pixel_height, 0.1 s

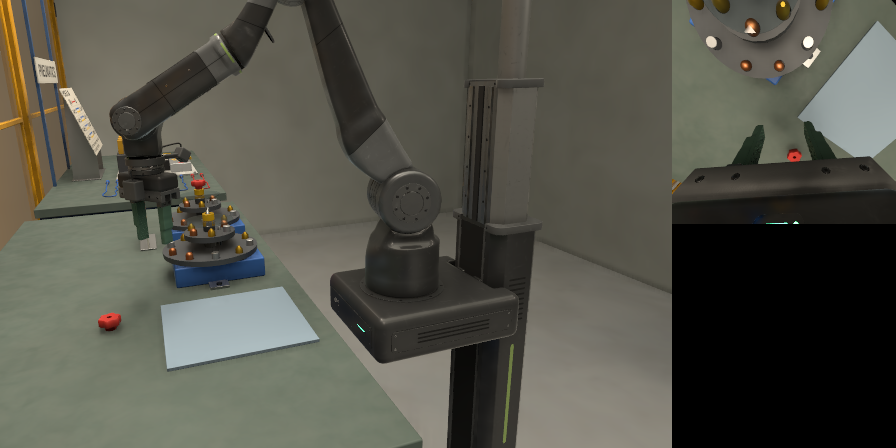R -354 283 943, 0 100 0, 88 0 -48, 53. Base. Camera 417, -1 27 96, 100 2 0

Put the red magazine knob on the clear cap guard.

R141246121500481501500 B500500500
